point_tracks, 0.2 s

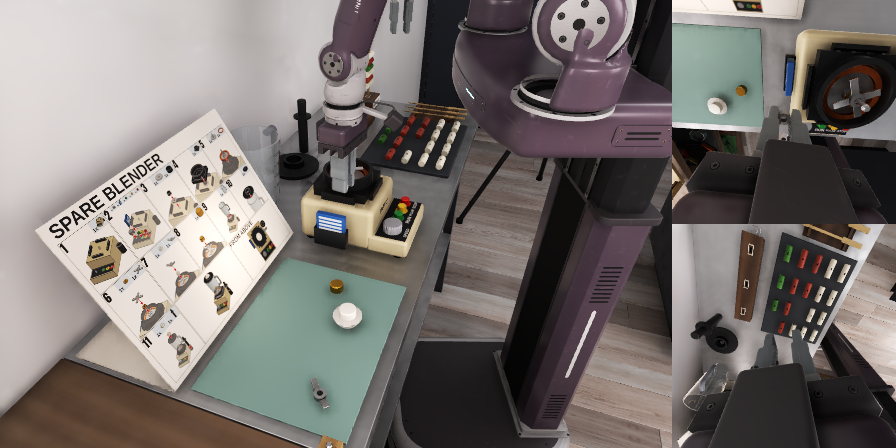R 161 -495 1231, 1 81 59, 99 -7 8, 22. L 13 -78 899, 0 82 57, 47 -50 72, 16. Base. Camera 632, -1 -81 -58
0: (402.5, -26.2, 1.160)
1: (390.6, 26.9, 1.229)
2: (407.2, 26.3, 1.233)
10: (342.5, 119.3, 0.830)
11: (346.7, 176.4, 0.912)
12: (337.5, 185.2, 0.885)
base: (0.000, 0.000, 0.000)

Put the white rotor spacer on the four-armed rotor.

0: (402.6, -26.2, 1.160)
1: (390.7, 26.9, 1.229)
2: (407.2, 26.3, 1.233)
10: (344.7, 97.1, 0.855)
11: (347.1, 156.1, 0.932)
12: (342.3, 160.6, 0.917)
